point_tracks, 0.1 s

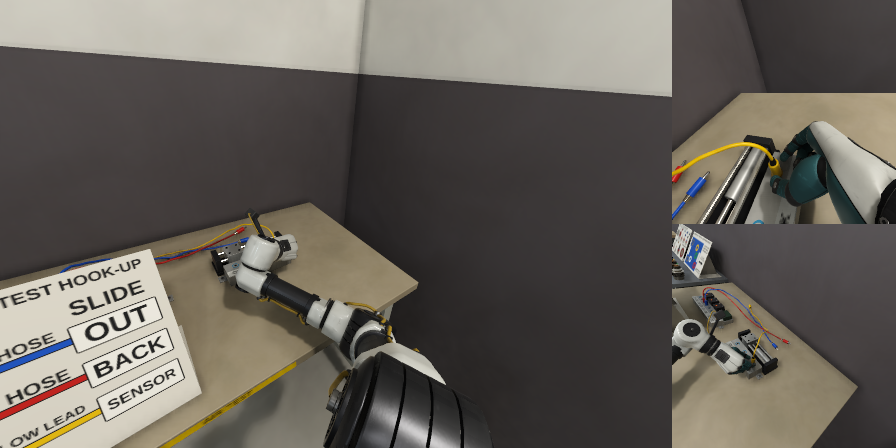R -195 80 819, -48 28 83, 80 -26 54, 12, tips 16 28 124, 15 66 125, 6 44 72, -10 40 64, -21 39 59. Base. Head -67 29. Camera 562, 6 -85 -52
0: (287.0, 238.9, 0.719)
1: (270.8, 248.9, 0.811)
2: (280.0, 245.8, 0.828)
3: (0.016, 0.028, 0.124)
4: (0.015, 0.066, 0.125)
5: (0.006, 0.044, 0.072)
6: (-0.010, 0.040, 0.064)
7: (-0.021, 0.039, 0.059)
base: (0.000, 0.000, 0.000)
head: (-1.176, 0.512)

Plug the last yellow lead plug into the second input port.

0: (291.0, 240.1, 0.699)
1: (273.8, 250.3, 0.790)
2: (283.1, 247.1, 0.808)
3: (0.015, 0.027, 0.124)
5: (0.006, 0.044, 0.073)
6: (-0.010, 0.040, 0.065)
7: (-0.021, 0.039, 0.060)
head: (-1.174, 0.512)
